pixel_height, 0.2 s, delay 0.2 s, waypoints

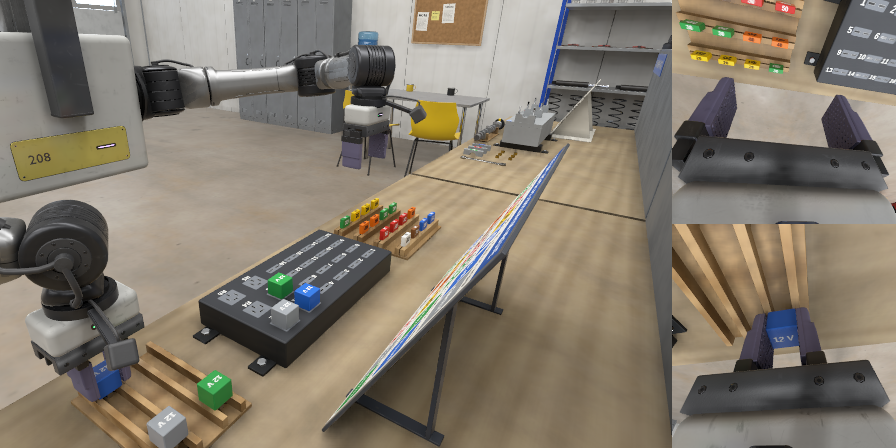R -263 369 371, 0 100 0, -54 0 -84, 27. L 67 215 826, 0 100 0, -55 0 -84, 94. Base. Camera 409, 1 41 91, 100 -3 0

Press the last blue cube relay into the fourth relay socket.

R100359061500501500473 L364155193 B500500500
